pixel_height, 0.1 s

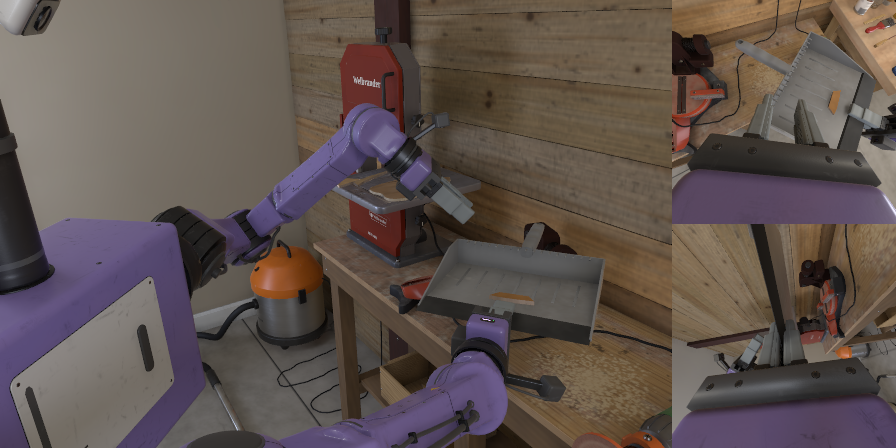R 216 442 720, 46 1 89, -2 100 -1, 8. L 194 344 903, 71 69 -13, -15 -3 -99, 32. Camera 714, -3 37 93, 100 7 0

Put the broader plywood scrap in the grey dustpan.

R502312272501500500493 L442199368503486495500
